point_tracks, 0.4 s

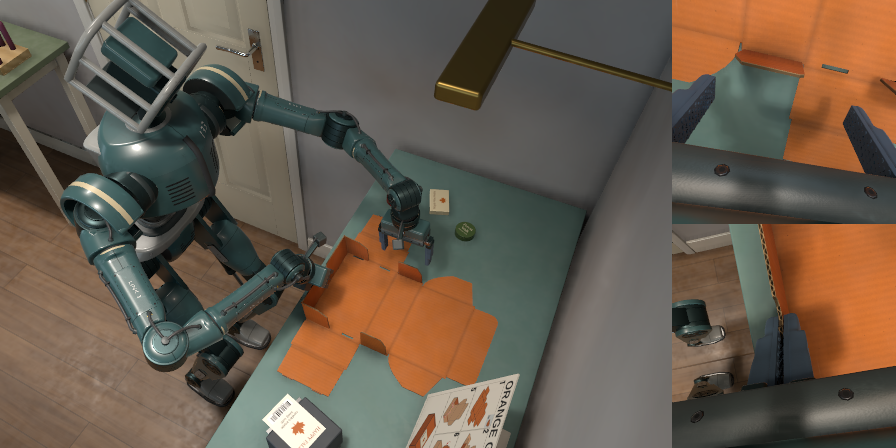R -36 128 1438, 34 17 92, 88 29 -38, 3. L 179 72 1445, 11 66 75, -87 -30 39, 109. Base. Camera 2061, -3 -63 -78
0: (302.2, 269.2, 1.327)
1: (317.0, 272.2, 1.442)
2: (324.8, 275.1, 1.433)
10: (404.4, 220.1, 1.355)
11: (382.2, 243.1, 1.470)
12: (428.9, 259.5, 1.419)
base: (0.000, 0.000, 0.000)

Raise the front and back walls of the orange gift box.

0: (304.1, 270.4, 1.328)
1: (317.8, 273.0, 1.444)
2: (324.8, 275.8, 1.437)
10: (404.5, 220.1, 1.355)
11: (382.1, 243.1, 1.470)
12: (429.0, 259.6, 1.419)
